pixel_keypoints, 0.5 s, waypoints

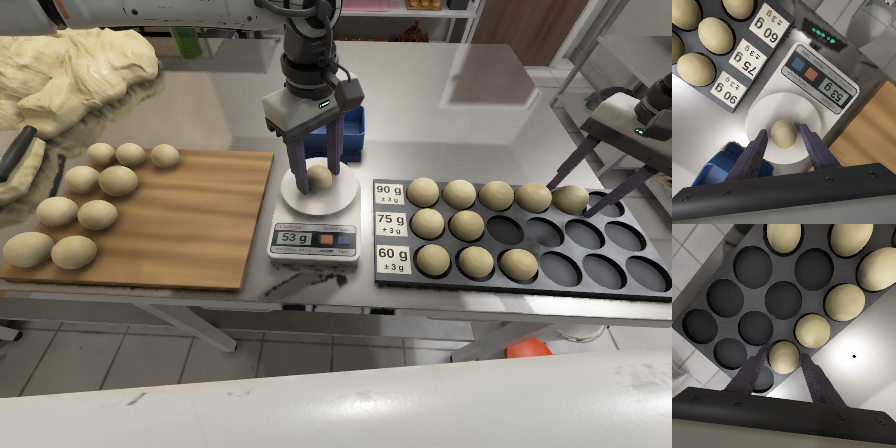R 436 -50 504, 0 56 83, -56 -68 47, 64. L -31 -86 491, 0 56 83, -75 55 -37, 61. Base. Head -4 56. Camera 418, 0 -56 -83

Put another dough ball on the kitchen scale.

R803361450766469459719424462 L472319457 E500500
